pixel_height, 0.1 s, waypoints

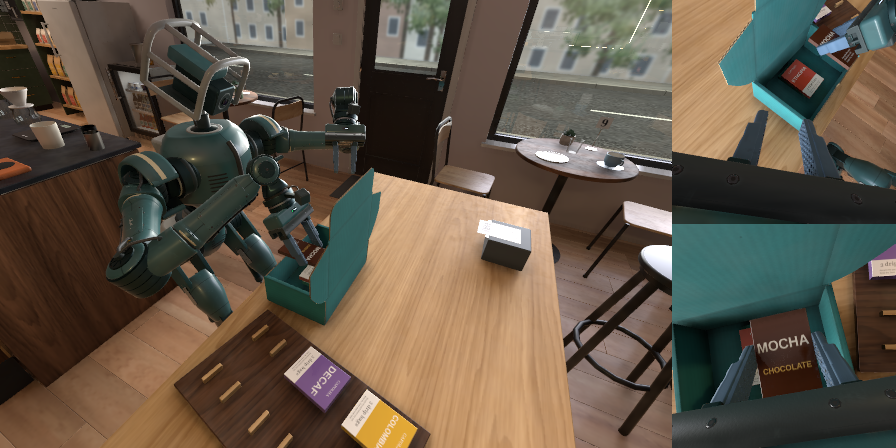R -47 460 551, 47 85 -24, -46 1 -89, 59. L 35 360 792, 1 73 -69, -100 1 0, 35. Base. Camera 593, 2 57 82, 100 -3 0

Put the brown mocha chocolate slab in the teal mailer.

R320241131500499500495 L344167233500500500500 B500500500
